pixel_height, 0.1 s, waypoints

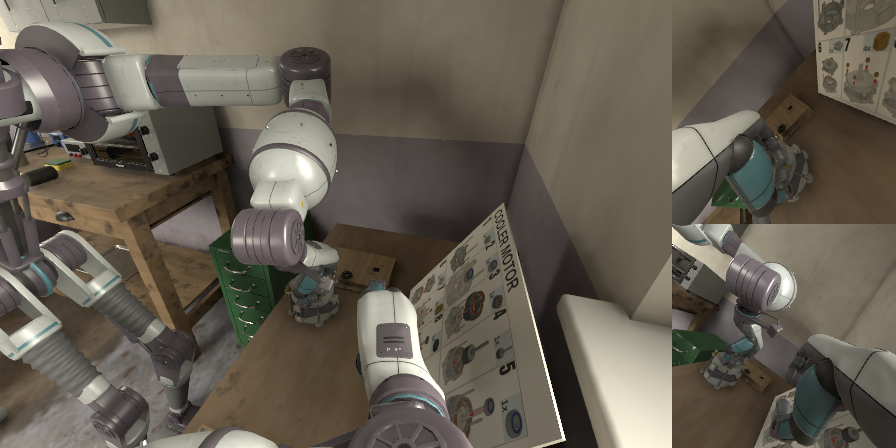R 46 366 295, 7 82 56, 10 -57 82, 19, tips 24 31 133, 25 86 135, 8 54 93. L -64 454 477, -15 98 9, -48 0 -87, 0, tips 24 -44 133, 27 -69 135, 9 -54 91. Base. Camera 535, -2 51 86, 100 4 0

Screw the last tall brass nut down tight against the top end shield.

R378337168499501500500t500499500i500500500m500501500 L315295080500541500500t501496499i501505498m500500496 B501499500
